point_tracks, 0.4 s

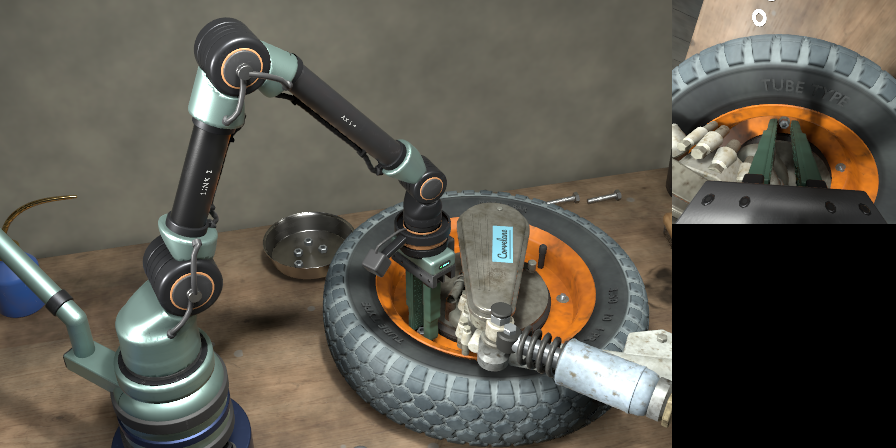R 116 135 1309, 6 81 58, -60 -44 67, 19. Camera 971, -6 -81 -58
0: (421.7, 253.2, 1.239)
1: (432.1, 331.9, 1.296)
2: (412.7, 317.0, 1.322)

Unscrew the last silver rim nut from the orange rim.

0: (422.6, 253.3, 1.238)
1: (426.6, 331.3, 1.297)
2: (419.8, 317.8, 1.320)
